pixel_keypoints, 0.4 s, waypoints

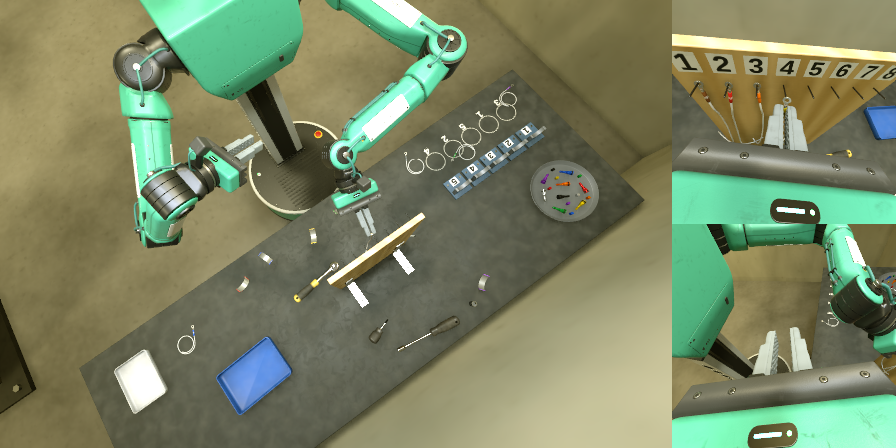R -180 -173 704, 57 -58 58, 80 57 -20, 16. L 87 15 837, 39 86 34, -91 42 -3, 4. Base. Camera 1183, -8 -22 -97

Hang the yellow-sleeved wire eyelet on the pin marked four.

R373420500411373500423386500 L518451501532515501537512501 B500500500
